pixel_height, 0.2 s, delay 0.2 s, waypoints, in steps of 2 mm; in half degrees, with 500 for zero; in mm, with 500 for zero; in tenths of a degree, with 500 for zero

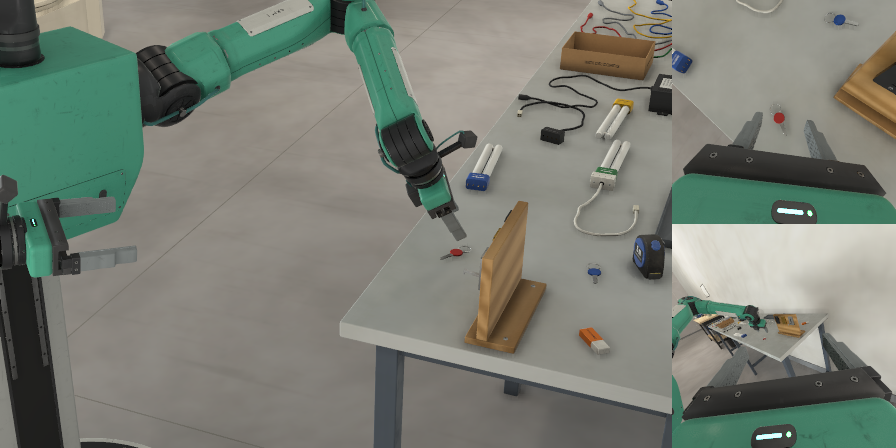R -286 673 1292, 92 7 39, 38 13 -91, 110. L 217 892 1755, 46 84 27, 11 25 -96, 62. Base. Camera 1825, 0 46 89, 100 -1 0

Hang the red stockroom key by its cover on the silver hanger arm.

R115228576500500500500 L454223458476442488500 B500500500
